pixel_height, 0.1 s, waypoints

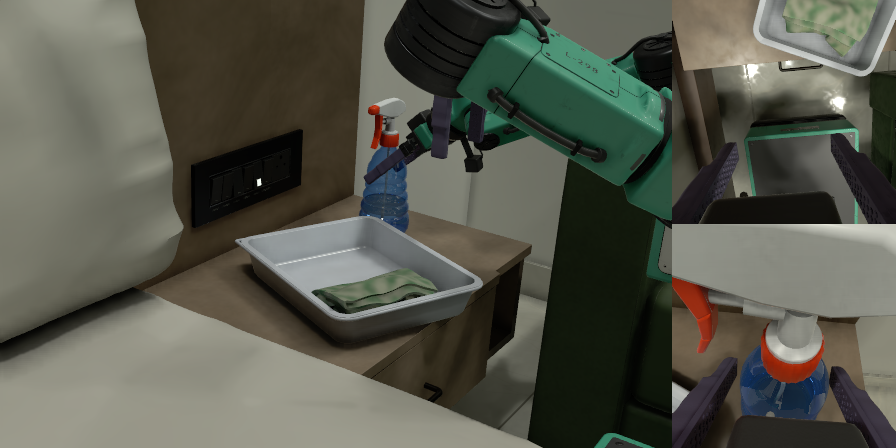R 111 512 1554, -59 70 41, 57 0 82, 80. L 160 309 1068, 0 100 0, 57 0 82, 80. Camera 624, 2 37 93, 100 -5 0

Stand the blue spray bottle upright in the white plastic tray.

R385170112500499500471 L458138315500500500500
